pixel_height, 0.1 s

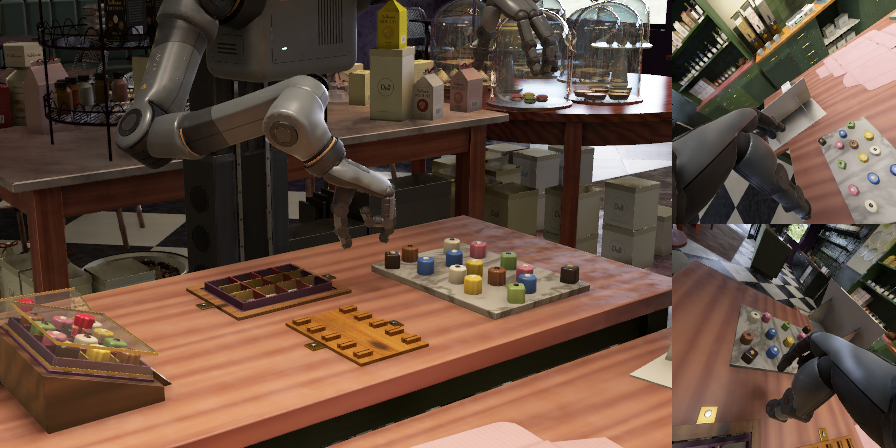R 45 422 1452, 5 100 5, 99 -6 14, 28, tips 17 13 124, 26 72 125, 6 44 75, -13 40 67. L 273 178 1582, 0 100 0, -72 0 70, 96, tips 17 13 122, 29 -106 123, 6 -107 125, -18 -107 121. Camera 506, 0 27 96, 100 1 0

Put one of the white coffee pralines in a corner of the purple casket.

R391234086498520501493t500504500i500497500m500500500r500500500 L508064328
